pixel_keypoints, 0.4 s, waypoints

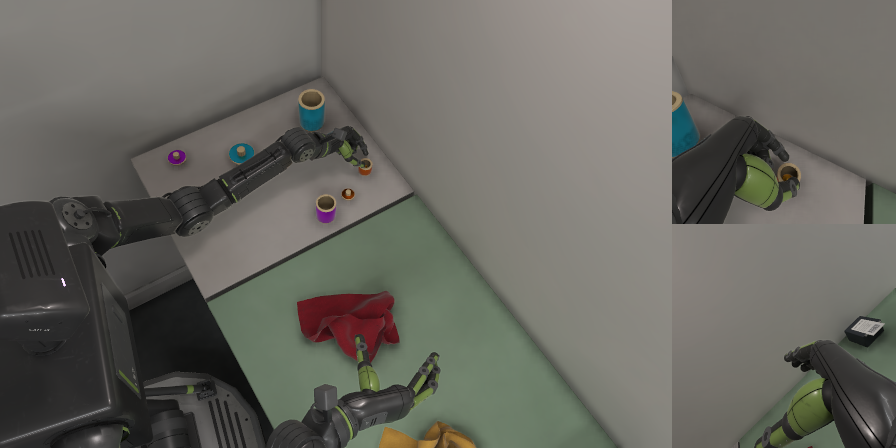R 93 198 939, 22 -62 75, 96 26 -7, 96, tips 15 -12 123, 21 106 124, 4 106 125, -13 107 122, -28 104 102. L 69 -171 1561, 62 52 58, -23 84 -50, 12, tips 15 -28 124, 16 -66 125, 7 -42 72, -10 -40 65, -21 -39 58. Base. Camera 2118, 2 -51 -86

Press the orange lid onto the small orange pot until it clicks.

R547788500523673500595703500 L497349489524402488528383491t500500500i500500500m500499502r500500500l500500500 B500500500
